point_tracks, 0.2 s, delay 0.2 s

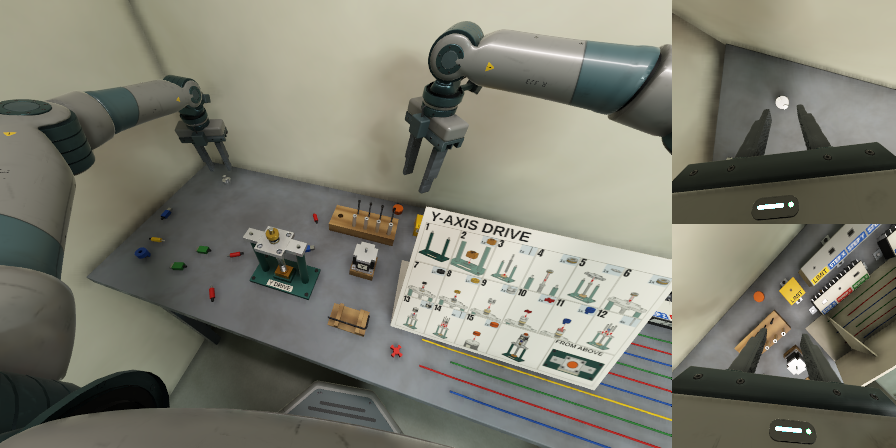R 193 -110 600, 0 64 77, 36 72 -60, 61. L -399 -199 861, -1 54 84, 100 -6 6, 47. Base. Head 9 50. Camera 1397, 0 -64 -77
0: (430.0, 131.0, 0.508)
1: (406.5, 167.3, 0.624)
2: (425.1, 187.7, 0.576)
10: (204.3, 136.1, 0.760)
11: (229.0, 164.8, 0.862)
12: (209.2, 165.8, 0.859)
base: (0.000, 0.000, 0.000)
head: (0.151, 0.872)

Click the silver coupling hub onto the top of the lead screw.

0: (430.1, 130.9, 0.507)
1: (406.5, 167.2, 0.624)
2: (425.2, 187.7, 0.576)
10: (206.7, 141.5, 0.782)
11: (230.6, 168.0, 0.886)
12: (211.3, 169.5, 0.881)
head: (0.151, 0.870)
